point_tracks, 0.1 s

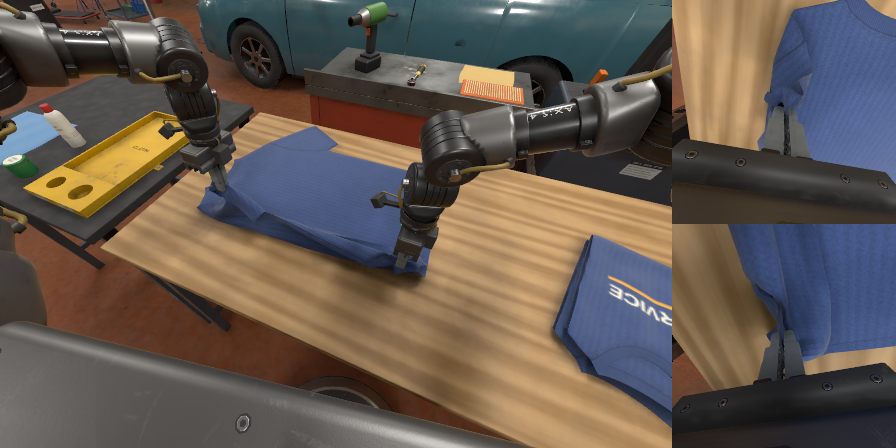R 148 83 572, -5 71 70, 38 -63 67, 4. L -284 -98 634, -4 68 73, 38 -67 64, 4. Base. Head 12 52. Camera 560, 0 -62 -78
0: (415.0, 221.7, 0.488)
1: (399.6, 263.7, 0.564)
2: (401.9, 256.0, 0.580)
10: (205.2, 139.5, 0.546)
11: (224.5, 181.2, 0.641)
12: (218.2, 186.5, 0.626)
base: (0.000, 0.000, 0.000)
head: (0.202, 0.899)

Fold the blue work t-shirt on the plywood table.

0: (415.1, 226.6, 0.481)
1: (399.7, 267.9, 0.558)
2: (401.6, 261.1, 0.572)
10: (202.5, 142.7, 0.539)
11: (222.1, 184.7, 0.633)
12: (216.3, 189.6, 0.620)
base: (0.011, 0.000, 0.000)
head: (0.201, 0.899)
